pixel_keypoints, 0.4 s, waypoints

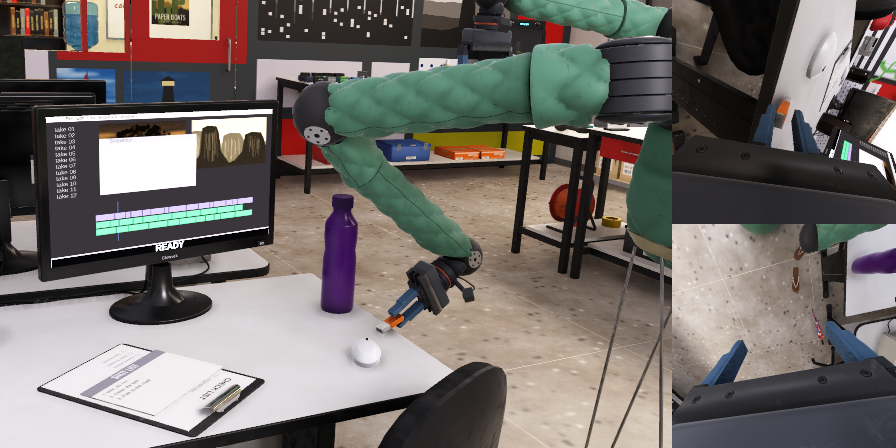R 344 -332 1870, -5 97 25, -89 7 -46, 110. L 131 196 1691, -72 60 -35, -39 -76 -52, 24. Camera 1377, 5 -97 -25

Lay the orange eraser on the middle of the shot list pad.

R649210500666288500622287500 L598577498559625502562635495
